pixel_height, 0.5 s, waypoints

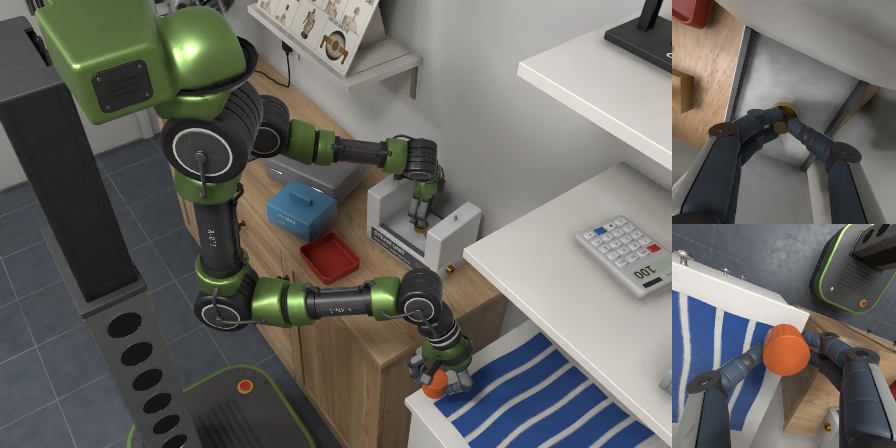R 171 1089 653, -7 100 4, -86 -8 51, 36, tips 0 -27 144, 12 26 146, -12 26 146. L 193 1129 1138, -4 100 -6, 50 7 86, 5, tips 0 11 145, 12 -10 146, -12 -12 147. Base. Camera 1232, -1 71 70, 100 2 0

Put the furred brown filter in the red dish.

R435381143500500500485t500531487i500472489m500472489 L423200162500500500495t500490496i500507497m500509496 B500500500
